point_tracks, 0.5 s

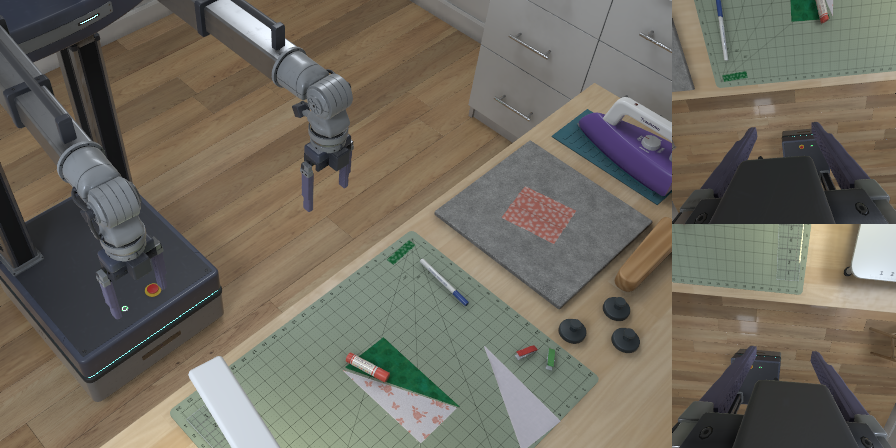R -333 122 1361, -3 65 76, -73 51 -46, 80. L -19 -59 1528, -3 64 76, -73 51 -46, 80. Camera 1348, 3 -64 -76
0: (126.5, 251.4, 1.270)
1: (162.6, 279.4, 1.385)
2: (112.8, 311.9, 1.338)
10: (326.8, 146.4, 1.437)
11: (305.6, 204.9, 1.505)
12: (344.2, 179.0, 1.551)

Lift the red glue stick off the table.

0: (147.5, 247.4, 1.276)
1: (183.4, 279.5, 1.385)
2: (138.3, 310.9, 1.341)
10: (331.0, 146.1, 1.437)
11: (313.4, 206.1, 1.503)
12: (351.2, 183.0, 1.544)
